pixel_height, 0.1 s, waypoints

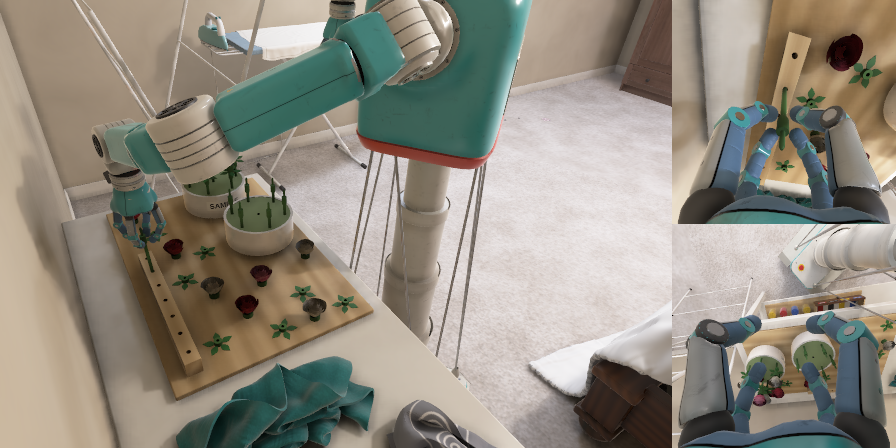R 22 350 1139, 0 100 1, -37 1 -93, 60, tips 0 -37 123, 36 0 123, 0 36 123, -36 0 123. L -372 581 753, 0 100 0, -3 0 100, 21, tips 0 17 123, 17 0 123, 0 -17 124, -17 0 123. Base. Camera 723, 2 58 82, 100 -4 0

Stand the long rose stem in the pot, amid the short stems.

R339070373499500500500t500500499i500500500m500500500r500500500 L142236142500500500487t500493500i494500500m500508500r506500500 B501500500
